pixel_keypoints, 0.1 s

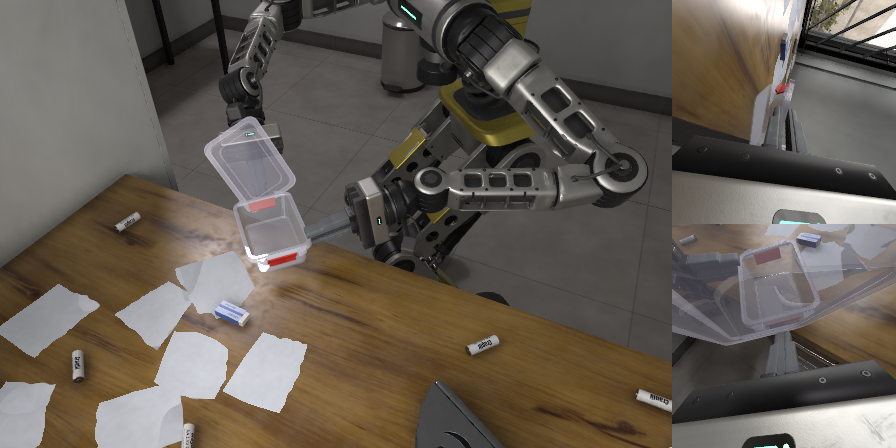R -136 -55 976, 22 97 -13, -96 19 -18, 0. L -37 17 869, -93 35 -10, -19 -69 -69, 6. Camera 1007, -3 -74 -67

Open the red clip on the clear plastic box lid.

R414366495433457495422460495 L544475501475506506477518501
